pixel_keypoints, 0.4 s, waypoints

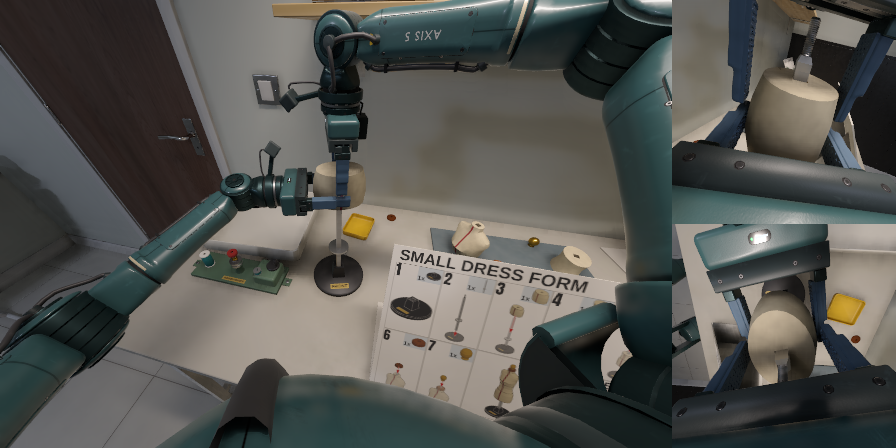R 6 -95 446, -1 75 66, -9 -66 75, 84. L 13 -73 468, 100 -4 6, 7 66 -74, 77. Base. Head -16 41. Camera 547, 0 -75 -66

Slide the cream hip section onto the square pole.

R503324490505447481500404500 L449452508507468514504433498 B500500500 E502500
